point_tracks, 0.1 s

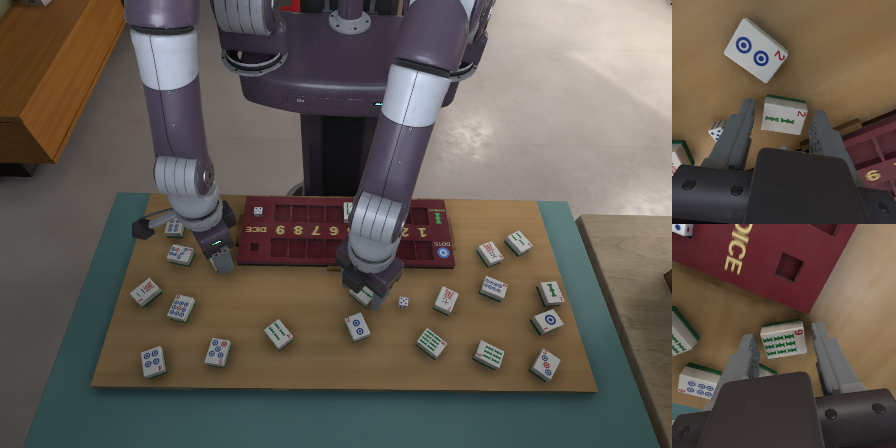R -213 54 756, -3 55 83, 55 71 -45, 53. L 48 114 725, -3 56 83, -76 -56 35, 54. Base. Camera 710, 3 -56 -83
0: (201.2, 215.0, 0.656)
1: (208.2, 238.3, 0.773)
2: (225.3, 268.3, 0.740)
10: (369.4, 254.6, 0.625)
11: (346.2, 276.3, 0.738)
12: (379.6, 302.4, 0.712)
base: (0.000, 0.000, 0.000)

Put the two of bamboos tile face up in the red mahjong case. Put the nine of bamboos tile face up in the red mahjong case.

0: (201.8, 216.6, 0.661)
1: (213.2, 247.4, 0.768)
2: (220.9, 260.8, 0.753)
10: (369.3, 255.7, 0.630)
11: (355.1, 283.8, 0.735)
12: (370.3, 295.7, 0.724)
